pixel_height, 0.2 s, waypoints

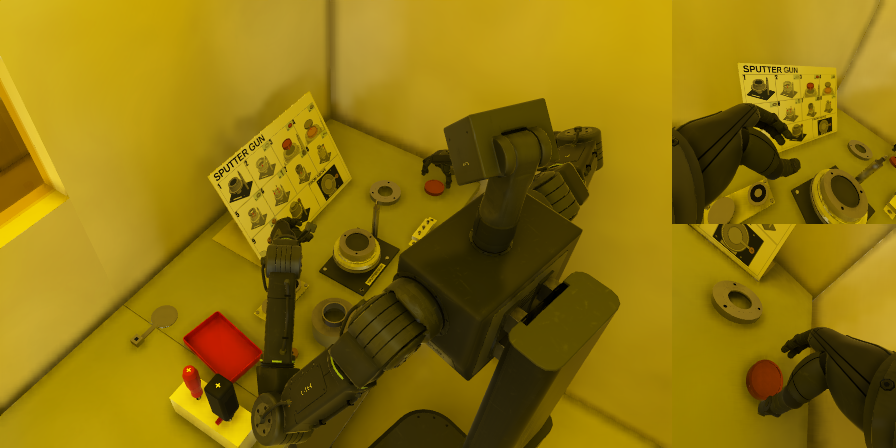R 299 1200 1250, 0 100 0, -71 0 70, 72, tips 13 -3 104, 20 82 106, 5 81 105, -8 34 56, -18 33 50. L -74 1017 883, 52 64 56, 73 0 -69, 27, tips 12 -19 104, 20 -59 105, 6 -59 105, -9 -34 56, -18 -33 50. Base. Camera 1249, 0 75 66, 100 0 0

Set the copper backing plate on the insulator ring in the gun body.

R435181034500500500499t500500500i500500500m500500500r500500499l501500500 L302230232500501500500t500500500i500500500m500499500r500500500l501500499 B500500500
